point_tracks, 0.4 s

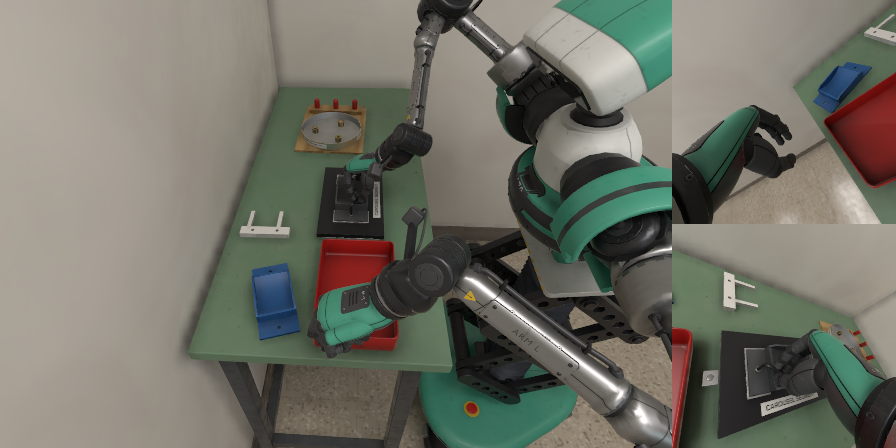R 52 -66 949, -3 71 70, -80 -44 41, 0, tips 14 38 124, 23 53 125, 6 53 125, -10 43 56, -22 41 51. L 14 167 578, 2 71 70, 100 4 -7, 21, tips 15 -29 124, 24 -65 125, 6 -64 125, -10 -40 66, -22 -39 60. Base. Camera 695, -2 -71 -71
0: (360.4, 154.2, 0.865)
1: (360.0, 197.3, 0.945)
2: (353.2, 193.9, 0.953)
3: (0.014, 0.038, 0.124)
4: (0.023, 0.053, 0.125)
5: (0.006, 0.053, 0.125)
6: (-0.010, 0.043, 0.056)
7: (-0.022, 0.041, 0.051)
10: (344.1, 287.8, 0.494)
11: (358.2, 337.0, 0.577)
12: (330.5, 335.3, 0.580)
13: (0.015, -0.029, 0.124)
14: (0.024, -0.065, 0.125)
15: (0.006, -0.064, 0.125)
16: (-0.010, -0.040, 0.066)
17: (-0.022, -0.039, 0.060)
base: (0.000, 0.000, 0.000)

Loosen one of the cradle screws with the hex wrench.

0: (351.1, 151.6, 0.871)
1: (352.6, 193.9, 0.953)
2: (344.4, 193.9, 0.952)
3: (0.015, 0.054, 0.118)
4: (0.022, 0.045, 0.122)
5: (0.006, 0.045, 0.122)
10: (343.8, 287.6, 0.494)
11: (357.9, 336.8, 0.577)
12: (330.3, 335.2, 0.580)
14: (0.024, -0.064, 0.125)
15: (0.006, -0.065, 0.125)
